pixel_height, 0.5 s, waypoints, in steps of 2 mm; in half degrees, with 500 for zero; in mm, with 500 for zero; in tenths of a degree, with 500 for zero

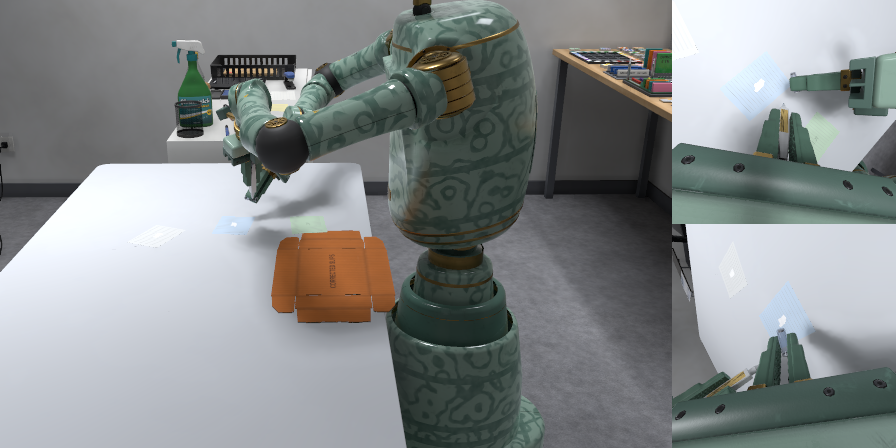R -191 589 1661, -49 69 -53, 33 71 62, 10. L -186 526 1596, -6 92 39, 83 -17 54, 12. Base. Camera 1405, 0 37 93, 100 0 0

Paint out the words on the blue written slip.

R285191413499457500491 L285178439502500489488 B500500500
